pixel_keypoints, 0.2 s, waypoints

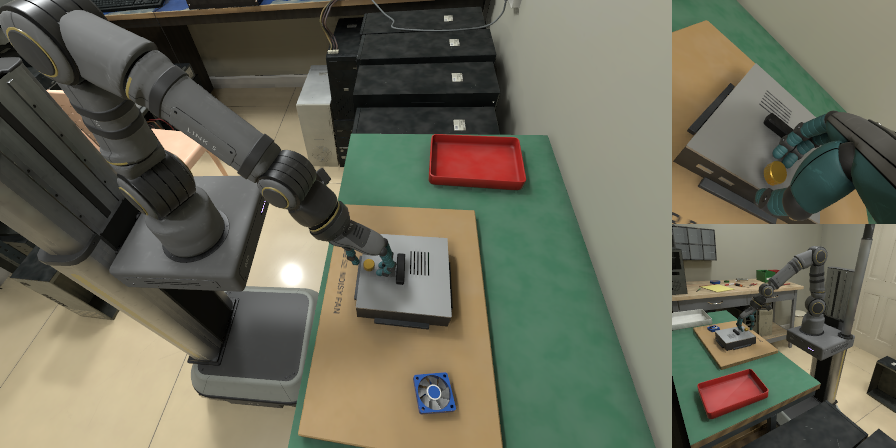R 56 69 575, 10 61 79, 93 23 -29, 32, tips 13 17 104, 20 62 105, 5 62 105. Base. Camera 574, -11 -61 -79

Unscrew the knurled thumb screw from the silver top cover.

R529494499520548503543567495t500499500i500500500m500500500 B500500500
